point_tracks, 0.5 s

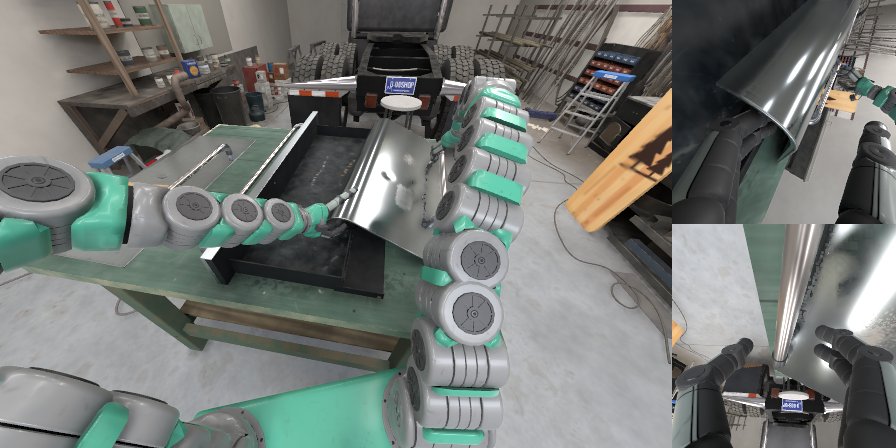R 444 -269 907, 13 33 93, -99 -4 15, 68, tips 0 -43 145, 12 42 147, -12 42 147. L 18 -13 653, 65 -4 76, 38 -85 -37, 88, tips 0 95 134, 12 -6 144, -12 -15 147. Camera 1495, 0 -72 -70
0: (455.6, 135.9, 0.795)
1: (456.4, 156.5, 0.900)
2: (433.2, 156.7, 0.914)
3: (0.000, -0.043, 0.145)
4: (0.012, 0.042, 0.147)
5: (-0.012, 0.042, 0.147)
10: (311.0, 219.5, 0.562)
11: (348.7, 202.1, 0.633)
12: (334.0, 233.9, 0.673)
13: (0.000, 0.095, 0.134)
14: (0.012, -0.006, 0.144)
15: (-0.012, -0.015, 0.147)

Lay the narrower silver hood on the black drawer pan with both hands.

0: (453.0, 140.6, 0.818)
1: (451.9, 160.1, 0.924)
2: (433.5, 160.3, 0.935)
3: (0.000, -0.034, 0.145)
4: (0.012, 0.033, 0.147)
5: (-0.012, 0.033, 0.147)
10: (297.8, 222.6, 0.625)
11: (338.7, 211.2, 0.679)
12: (323.6, 238.4, 0.726)
13: (0.000, 0.096, 0.134)
14: (0.012, -0.006, 0.143)
